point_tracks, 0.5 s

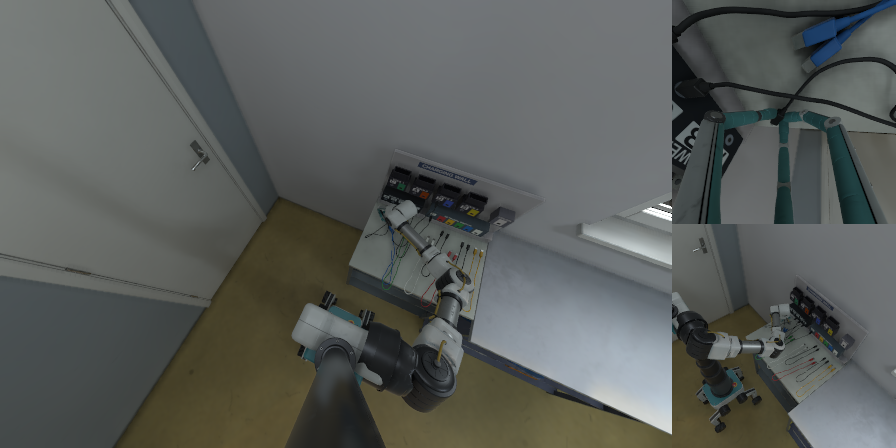R 261 -61 1300, -19 0 98, -90 40 -18, 4, tips 0 -17 197, 2 2 199, -4 2 200. Base. Camera 1942, 0 -42 -91
0: (388.8, 211.5, 1.182)
1: (381.7, 211.7, 1.302)
2: (378.2, 213.3, 1.297)
3: (0.000, -0.017, 0.197)
4: (0.002, 0.002, 0.199)
5: (-0.004, 0.002, 0.200)
base: (0.000, 0.000, 0.000)

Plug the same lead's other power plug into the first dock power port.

0: (389.2, 210.5, 1.171)
1: (385.9, 209.1, 1.296)
2: (374.4, 214.3, 1.282)
3: (0.000, 0.013, 0.185)
4: (-0.038, -0.022, 0.171)
5: (0.040, -0.023, 0.170)
